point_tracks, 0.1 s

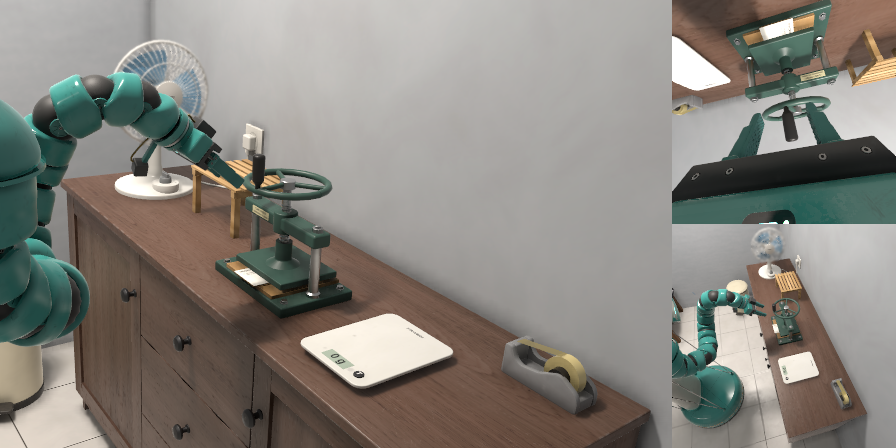R -195 -87 1293, 54 50 68, -60 -33 73, 60. Camera 1375, 8 -93 -35
0: (178.8, 134.7, 1.212)
1: (236.6, 180.4, 1.264)
2: (214.5, 167.7, 1.322)

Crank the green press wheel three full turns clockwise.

0: (160.7, 136.0, 1.194)
1: (220.2, 182.5, 1.245)
2: (198.8, 169.9, 1.303)
